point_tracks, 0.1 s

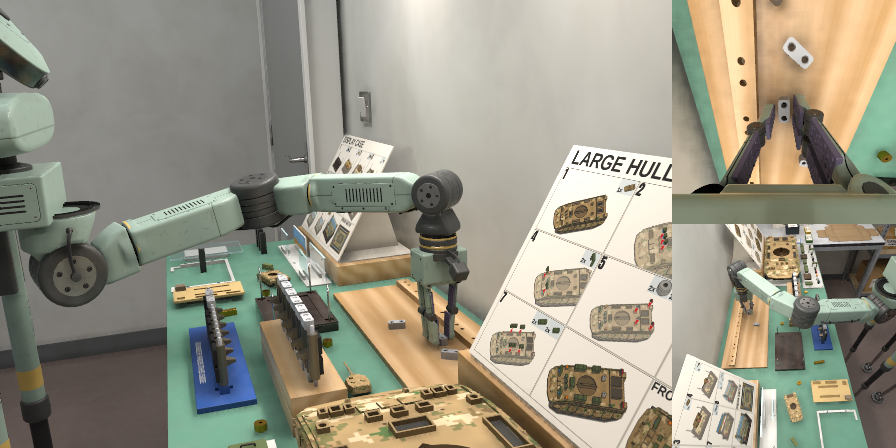R 183 185 1128, 5 97 22, -95 12 -29, 23. Base. Camera 1275, -6 -97 -22
0: (437.7, 262.9, 1.101)
1: (449.9, 326.4, 1.134)
2: (428.0, 330.5, 1.121)
base: (0.000, 0.000, 0.000)

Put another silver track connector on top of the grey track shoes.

0: (437.7, 262.9, 1.101)
1: (444.1, 327.5, 1.131)
2: (433.9, 329.4, 1.125)
